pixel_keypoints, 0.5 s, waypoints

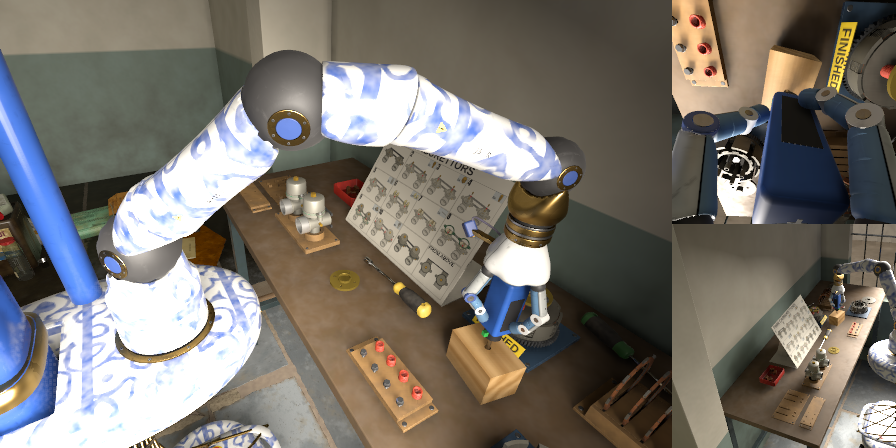R 259 146 576, -2 86 51, 100 1 3, 41, tips 0 -24 143, 33 4 145, -21 17 145. Base. Camera 1410, 2 -85 -52

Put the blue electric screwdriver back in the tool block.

R681542499632633498689634500t500480503i507517501m482506502 B500500500
